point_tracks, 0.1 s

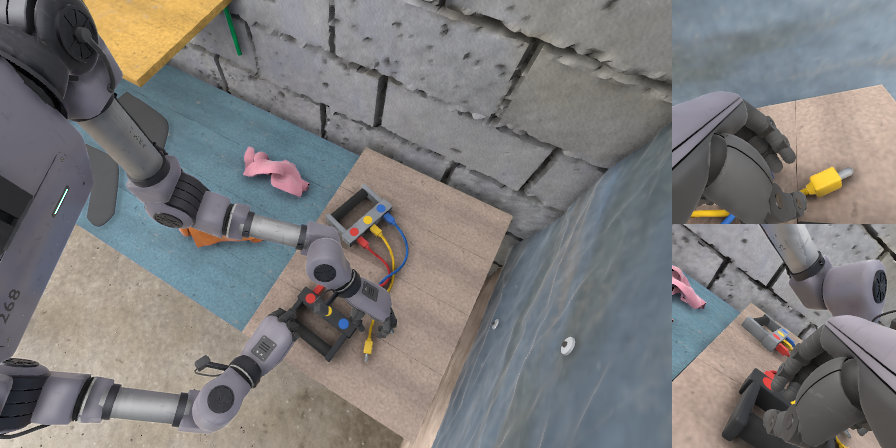R -118 225 821, 25 5 97, 50 -86 -8, 17, tips 15 31 124, 22 63 125, 5 62 125, -11 40 66, -27 38 60. L 81 242 843, 2 72 70, -97 -15 18, 28, tips 15 -25 124, 22 -68 125, 5 -68 126, -11 -40 66, -27 -38 59. Base. Camera 917, -2 -41 -91
0: (257.8, 337.0, 0.705)
1: (278.1, 330.5, 0.822)
2: (286.1, 316.7, 0.819)
3: (0.015, 0.031, 0.124)
4: (0.022, 0.063, 0.125)
5: (0.005, 0.062, 0.125)
6: (-0.011, 0.040, 0.066)
7: (-0.027, 0.038, 0.060)
10: (372.8, 298.4, 0.759)
11: (359.9, 326.3, 0.847)
12: (380.5, 330.5, 0.839)
13: (0.015, -0.025, 0.124)
14: (0.022, -0.068, 0.125)
15: (0.005, -0.068, 0.126)
16: (-0.011, -0.040, 0.066)
17: (-0.027, -0.038, 0.059)
base: (0.000, 0.000, 0.000)

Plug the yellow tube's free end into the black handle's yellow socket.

0: (257.8, 337.1, 0.705)
1: (278.1, 330.7, 0.823)
2: (286.1, 316.7, 0.819)
3: (0.015, 0.030, 0.125)
6: (-0.011, 0.040, 0.067)
10: (371.5, 305.8, 0.771)
11: (359.2, 332.5, 0.859)
12: (378.6, 336.7, 0.850)
13: (0.015, -0.027, 0.124)
14: (0.022, -0.067, 0.125)
15: (0.005, -0.066, 0.126)
16: (-0.012, -0.040, 0.066)
